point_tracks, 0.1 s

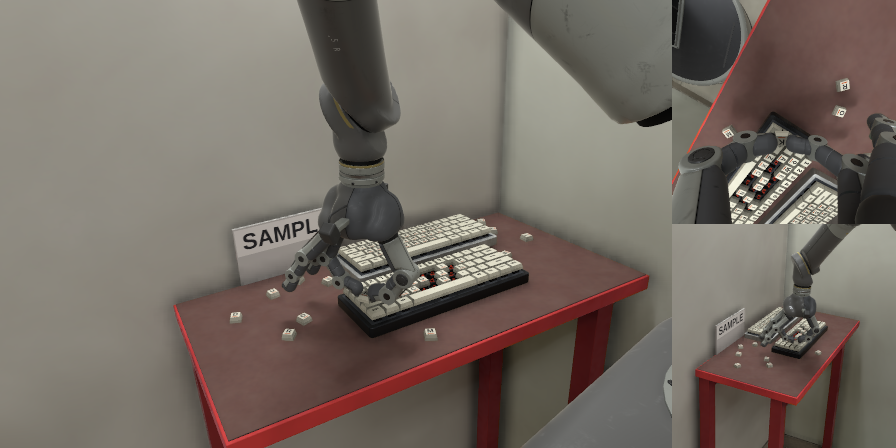R 41 102 749, 4 91 41, -85 -19 49, 9, tips 0 -20 157, 30 111 167, 0 13 159, -30 111 168. Camera 443, -8 -92 -38
0: (361.6, 217.8, 0.701)
1: (371.9, 296.0, 0.742)
2: (354.2, 290.9, 0.757)
3: (0.000, -0.020, 0.157)
4: (0.030, 0.111, 0.167)
5: (0.000, 0.013, 0.159)
6: (-0.030, 0.111, 0.168)

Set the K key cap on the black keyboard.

0: (385.8, 208.5, 0.724)
1: (393.0, 284.2, 0.767)
2: (376.1, 281.8, 0.775)
3: (0.000, -0.019, 0.157)
4: (0.030, 0.112, 0.167)
5: (0.000, 0.011, 0.158)
6: (-0.030, 0.110, 0.168)
